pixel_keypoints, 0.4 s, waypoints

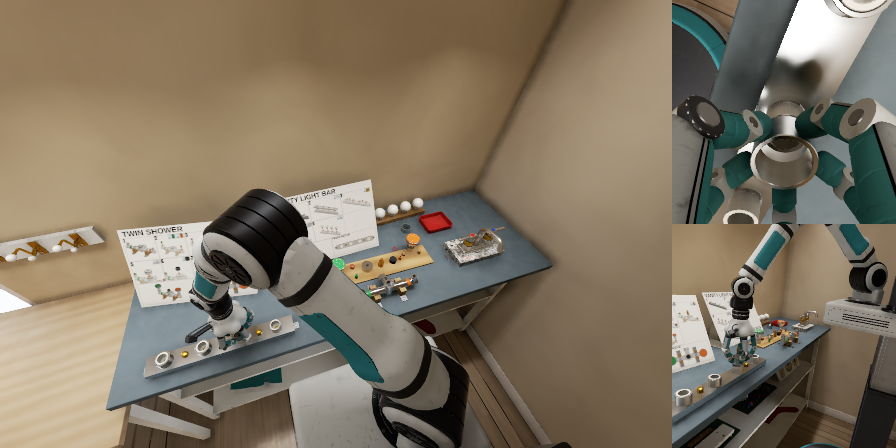R -312 341 814, 0 69 72, 22 -70 68, 39, tips 0 -27 146, 26 -9 146, 16 22 146, -16 23 146, -26 -8 145. Base. Camera 910, 0 -69 -72

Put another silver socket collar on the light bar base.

R389635503397670509404650496t500510496i486505493m493487494r508489494l513504494 B500500500
